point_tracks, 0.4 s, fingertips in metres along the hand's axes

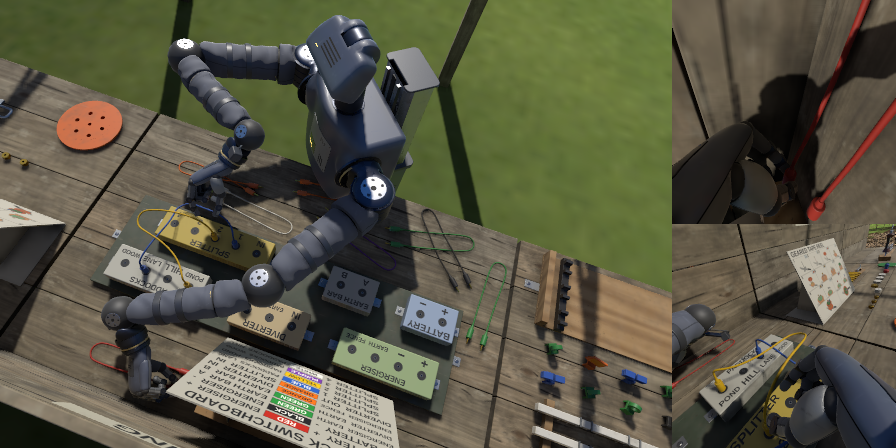R -326 -31 1014, -8 93 36, -99 -4 -10, 17, tips 15 25 124, 15 69 125, 6 44 74, -10 40 66, -22 39 59. L -383 385 948, 64 52 56, 31 -85 43, 1, tips 14 -35 124, 16 -58 126, 6 -43 69, -10 -40 61, -21 -40 55. Base. Camera 1081, 9 -43 -90
0: (203.4, 163.6, 0.971)
1: (212.8, 210.9, 1.016)
2: (197.8, 210.2, 1.012)
3 thumb: (0.015, 0.025, 0.124)
4 index: (0.015, 0.069, 0.125)
5 middle: (0.006, 0.044, 0.074)
6 ring: (-0.010, 0.040, 0.066)
7 little: (-0.022, 0.039, 0.059)
10: (123.8, 370.9, 0.880)
11: (173.8, 382.4, 0.952)
12: (169.4, 391.7, 0.943)
13 thumb: (0.014, -0.035, 0.124)
14 index: (0.016, -0.058, 0.126)
15 middle: (0.006, -0.043, 0.069)
16 ring: (-0.010, -0.040, 0.061)
17 little: (-0.021, -0.040, 0.055)
base: (0.000, 0.000, 0.000)

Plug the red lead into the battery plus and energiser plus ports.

0: (203.6, 163.5, 0.971)
1: (212.9, 210.8, 1.016)
2: (197.8, 210.1, 1.012)
7 little: (-0.021, 0.039, 0.060)
10: (121.1, 370.2, 0.866)
11: (171.9, 382.2, 0.938)
12: (167.7, 391.0, 0.929)
13 thumb: (0.016, -0.045, 0.121)
14 index: (0.018, -0.046, 0.122)
15 middle: (0.006, -0.044, 0.064)
16 ring: (-0.010, -0.041, 0.057)
17 little: (-0.021, -0.040, 0.052)
